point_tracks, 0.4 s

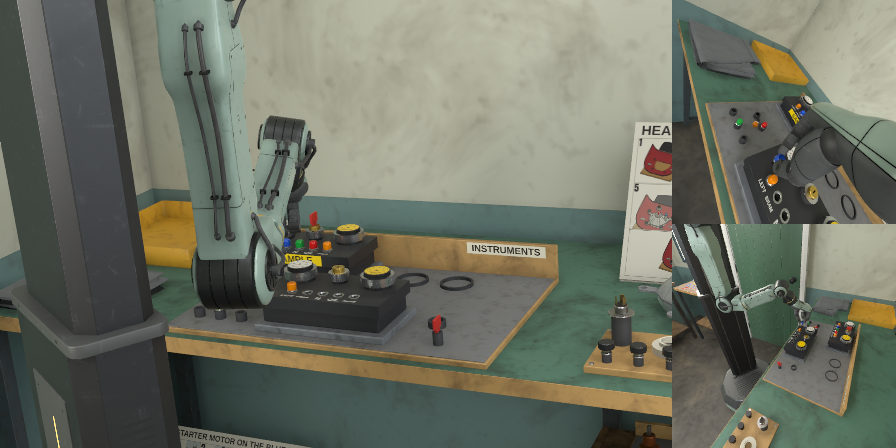R -101 54 1936, 9 95 30, -18 -28 94, 1, tips 19 43 148, 22 72 150, 8 53 77, -13 50 68. Base. Camera 747, -9 -95 -29
0: (269.1, 187.9, 1.900)
1: (277.3, 256.3, 1.926)
2: (275.7, 252.7, 1.946)
3: (0.019, 0.043, 0.148)
4: (0.022, 0.072, 0.150)
5: (0.008, 0.053, 0.077)
6: (-0.013, 0.050, 0.068)
base: (0.000, 0.000, 0.000)

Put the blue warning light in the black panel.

0: (296.2, 196.3, 1.880)
1: (304.3, 265.5, 1.905)
2: (302.8, 261.9, 1.924)
3: (0.020, 0.055, 0.145)
4: (0.022, 0.062, 0.147)
5: (0.008, 0.053, 0.076)
6: (-0.013, 0.051, 0.067)
